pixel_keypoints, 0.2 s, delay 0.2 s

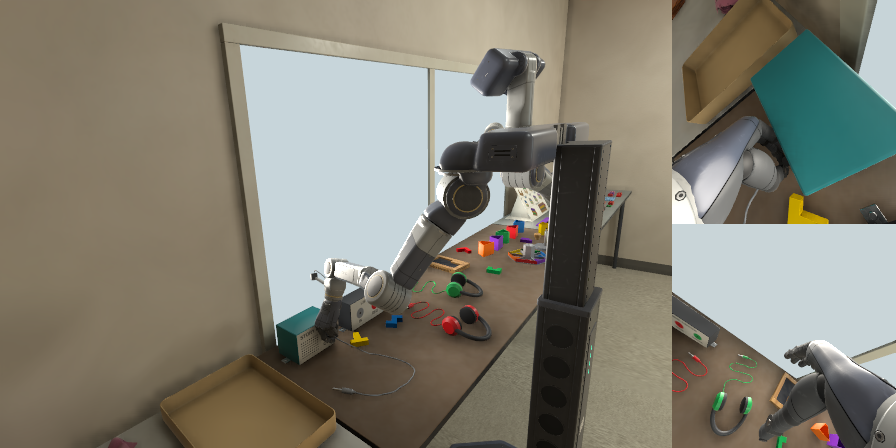R 502 -146 1453, 7 97 25, -72 -13 68, 96, tips 15 -12 123, 21 106 124, 4 106 125, -13 107 122, -28 104 102. L -14 377 1227, 30 83 47, 60 -55 59, 1, tips 6 -39 122, 23 -56 126, 6 -53 125, -10 -43 56, -22 -42 51. Base. Camera 1489, -7 -97 -25

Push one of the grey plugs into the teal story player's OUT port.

R623399502637446501610443501 L485627496497663495495667500t515458475i495527486m498522486r500501500l501501501 B501500500
